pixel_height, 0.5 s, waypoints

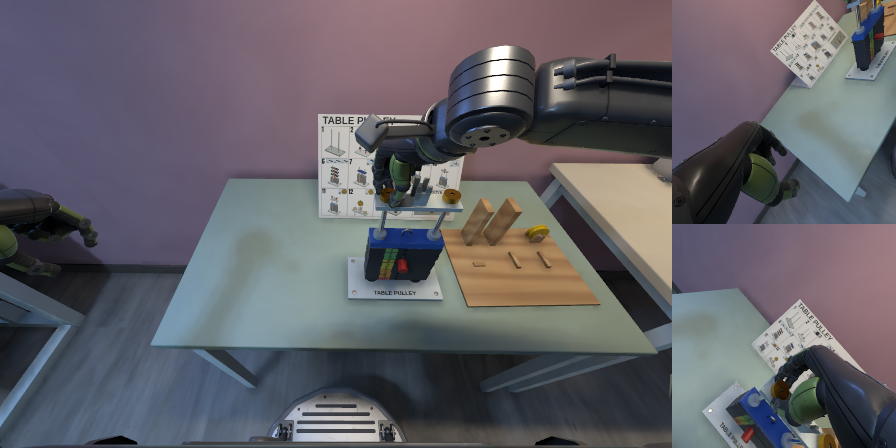R 92 290 327, 0 100 0, -27 0 96, 19, tips 15 28 125, 24 63 125, 5 62 124, -10 43 56, -22 42 51. L -395 308 213, 1 100 0, -43 1 -90, 23, tips 15 -20 125, 15 -74 125, 6 -43 74, -10 -40 66, -21 -39 60. Base. Head 0 49. Camera 585, 0 75 66, 100 0 0

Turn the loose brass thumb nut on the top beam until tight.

R387192295500515500485t506525492i497486495m501494498r500500500l501500501 L068253276500500500499t500500500i500499500m500500500r500500499l500500500 B500500500
